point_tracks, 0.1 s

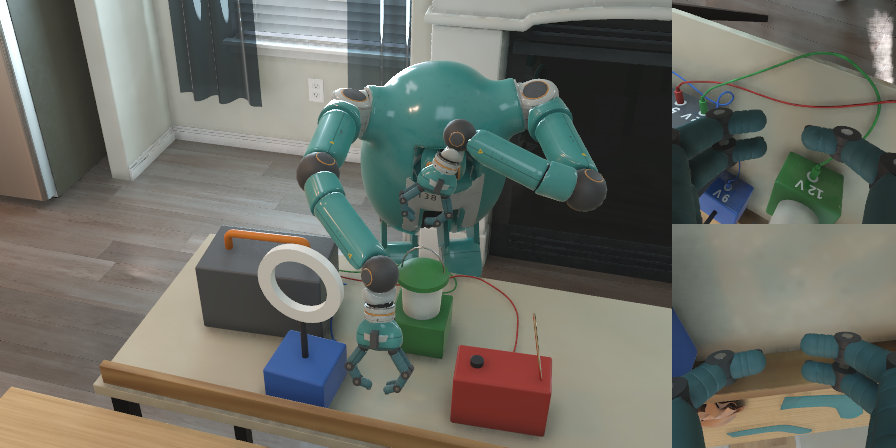R 84 325 1562, 0 98 20, 95 6 -30, 25, tips 0 -22 130, 12 20 131, -12 20 131. L 194 -7 1879, -34 81 47, 94 34 10, 25, tips 0 21 130, 12 -20 130, -12 -20 131. Base. Camera 2019, -3 -83 -56
0: (378.4, 330.6, 1.539)
1: (366.6, 387.6, 1.569)
2: (388.8, 390.5, 1.556)
3: (0.000, -0.022, 0.130)
4: (0.012, 0.020, 0.131)
5: (-0.012, 0.020, 0.131)
10: (437.9, 177.4, 1.823)
11: (426.0, 223.4, 1.881)
12: (408.6, 217.0, 1.876)
13: (0.000, 0.021, 0.130)
14: (0.012, -0.020, 0.130)
15: (-0.012, -0.020, 0.131)
base: (0.000, 0.000, 0.000)

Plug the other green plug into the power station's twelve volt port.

0: (385.6, 316.1, 1.520)
1: (373.7, 374.1, 1.550)
2: (395.9, 376.8, 1.537)
3: (0.000, -0.021, 0.130)
4: (0.012, 0.021, 0.131)
5: (-0.012, 0.020, 0.132)
10: (437.9, 177.4, 1.823)
11: (426.0, 223.3, 1.881)
12: (408.5, 217.0, 1.877)
13: (0.000, 0.022, 0.130)
14: (0.012, -0.021, 0.130)
